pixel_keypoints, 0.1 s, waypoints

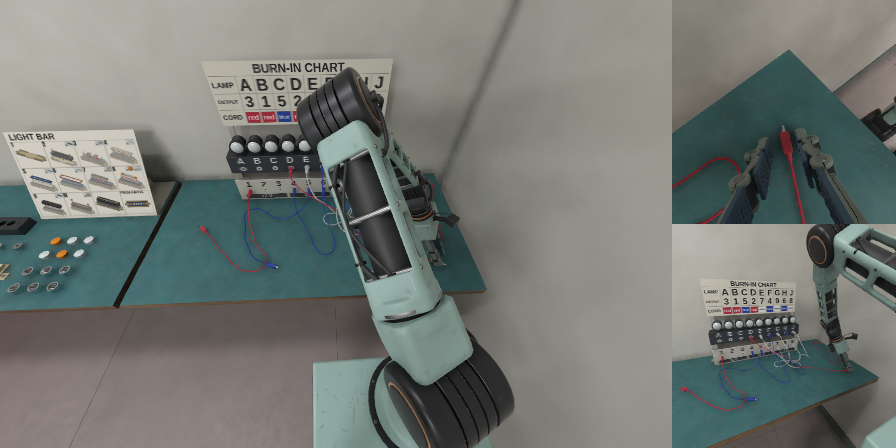R 319 97 788, 47 69 54, -36 72 -60, 30. Camera 708, 0 -64 -77

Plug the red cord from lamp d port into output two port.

R589509508600538508598556508
